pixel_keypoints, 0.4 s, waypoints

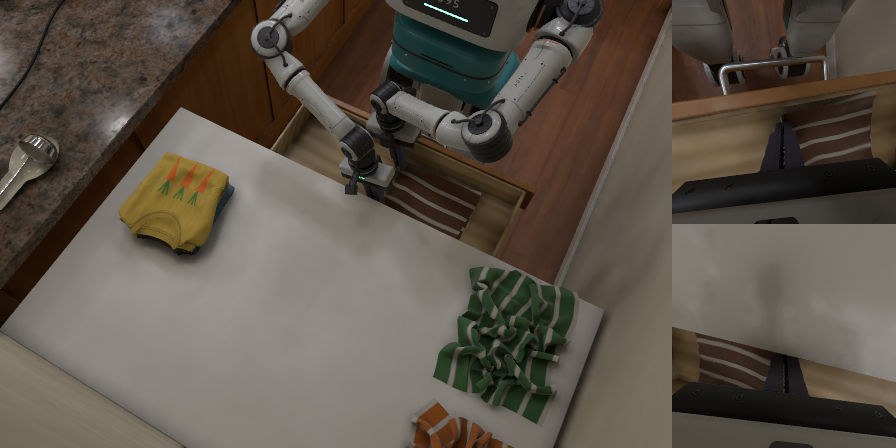R 110 -59 1584, 24 47 85, -85 -32 42, 4. L 174 -161 1634, 22 52 83, 85 32 -42, 3. Base. Camera 2121, 0 -44 -90

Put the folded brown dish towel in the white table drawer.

R531429503542467505537464502 L556367503564411505559408503 B500500500
